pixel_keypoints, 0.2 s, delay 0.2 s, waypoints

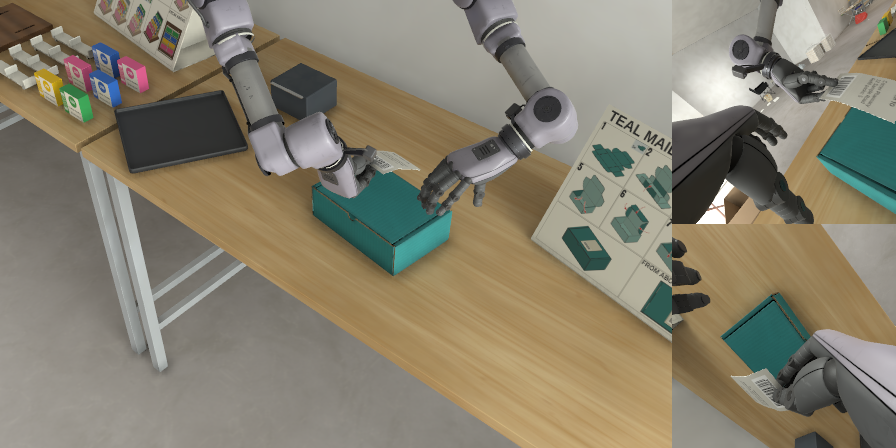R 64 -111 1471, 52 -36 77, -14 86 50, 0, tips 15 41 124, 21 52 125, 5 52 125, -12 43 55, -28 41 51. L 203 -44 1395, -25 76 60, 93 2 36, 92, tips 15 7 125, 25 -100 126, 5 -100 125, -16 -100 122, -38 -96 106. Base. Camera 1915, 0 -74 -67

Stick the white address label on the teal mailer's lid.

R500441500t501511496i499493497m500496498r500499501l500500500 L638378500640463500588461500t524482499i501489495m500494499r500497499l500499500 B500500501
